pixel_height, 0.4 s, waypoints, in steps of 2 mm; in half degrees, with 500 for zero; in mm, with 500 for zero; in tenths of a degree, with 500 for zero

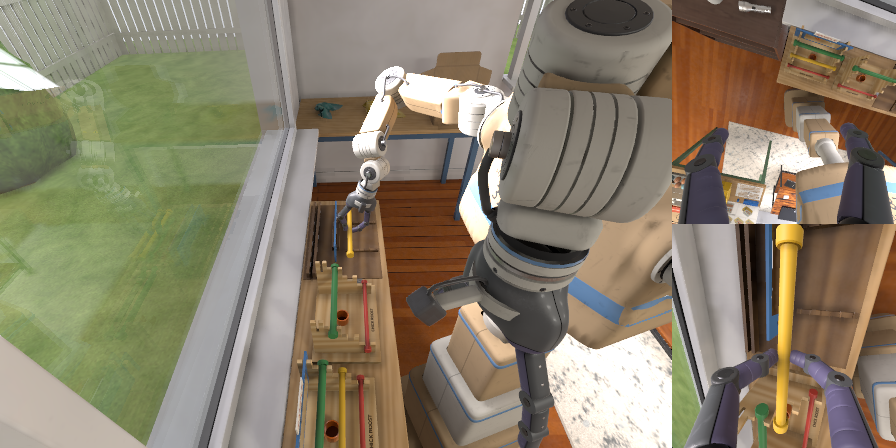R 15 765 833, -31 95 0, 95 31 -2, 9, tips 0 -13 146, 0 13 146. L 129 339 167, 0 100 0, -30 0 95, 126, tips 0 75 146, 0 -74 147. Base. Camera 1800, -3 67 75, 100 4 0

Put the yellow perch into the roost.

R350260523499500506491t500511495i500483492 L478359731500500500500 B500500500
